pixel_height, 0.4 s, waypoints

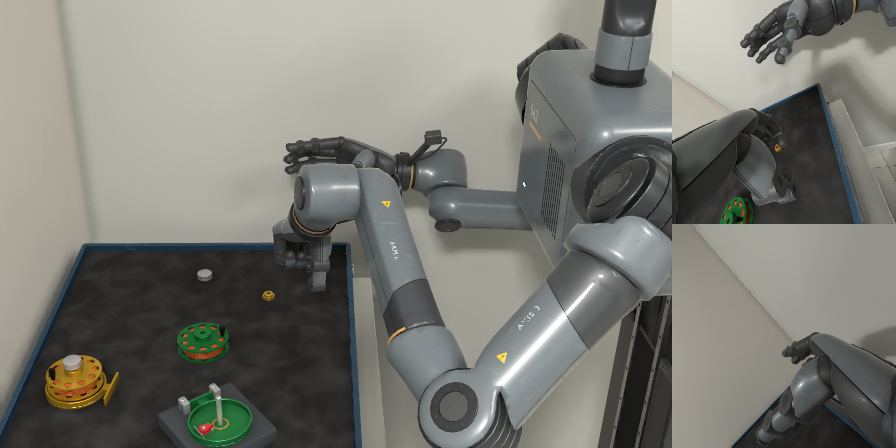R -31 617 1298, -78 6 -63, -62 -21 75, 96, tips 17 -13 122, 29 106 123, 6 107 125, -18 107 121. L -39 714 1130, 0 100 -1, 41 -1 -91, 16, tips 17 -24 108, 26 -69 109, 6 -44 75, -13 -40 66. Base. Camera 783, 0 48 88, 100 0 0

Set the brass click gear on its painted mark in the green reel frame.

R314170166 L328286012501517500501t500501501i500500500m500500500r500500499 B500500500
